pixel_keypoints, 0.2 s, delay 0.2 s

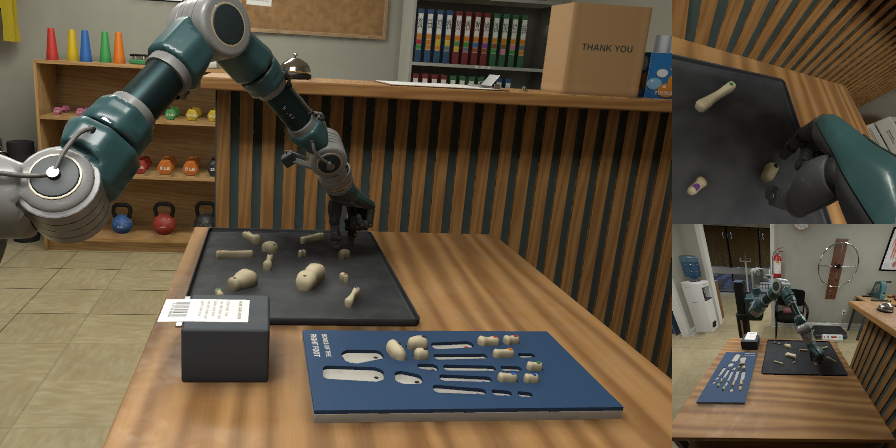R 17 35 1325, -5 97 24, 56 -17 81, 21, tips 15 22 125, 15 72 126, 6 43 74, -10 40 66, -21 39 60. Base. Camera 413, 6 -97 -26

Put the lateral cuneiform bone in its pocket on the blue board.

R511447503502535502513528506t500500500i500500500m500500500r500500500l500500500
